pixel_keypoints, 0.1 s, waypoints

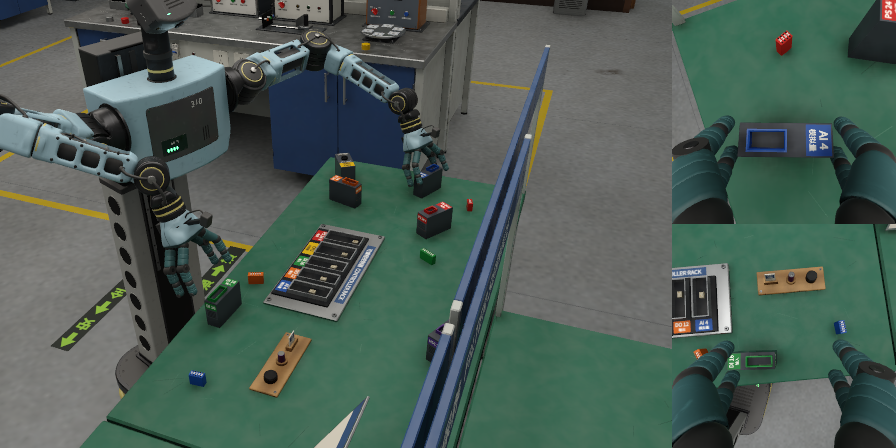R -267 99 1297, 37 86 34, -43 49 -76, 102, tips 19 -60 131, 19 59 131, -19 59 131, -19 -59 131. L 265 -144 1860, 35 92 19, -71 39 -58, 103, tips 19 60 131, 19 -59 131, -19 -59 131, -19 59 131. Base. Camera 939, -1 -84 -54

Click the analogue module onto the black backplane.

R341494500385546502349598498t500500501i500500500m500500500r500500500 L577367501578435502602416499t500500500i500500500m500500500r500501499
